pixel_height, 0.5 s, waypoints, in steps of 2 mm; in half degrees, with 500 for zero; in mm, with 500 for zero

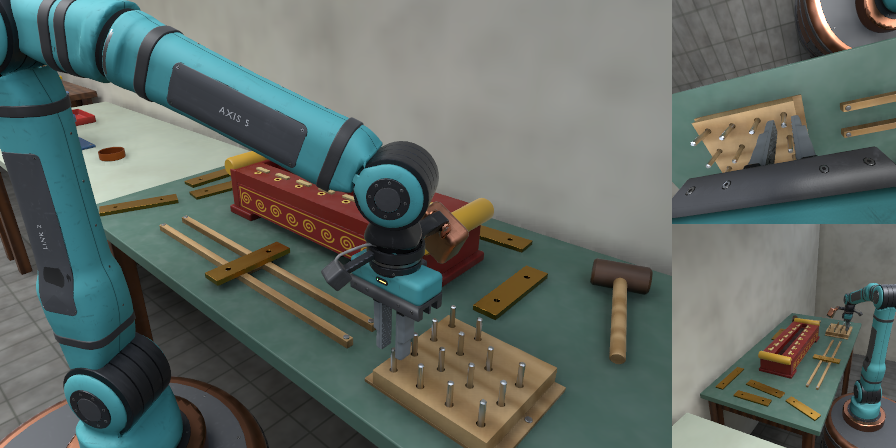R 61 445 557, 0 100 0, -69 0 72, 22. Camera 1280, -1 43 90, 100 3 0

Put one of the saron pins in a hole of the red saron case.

R392354407500500500500
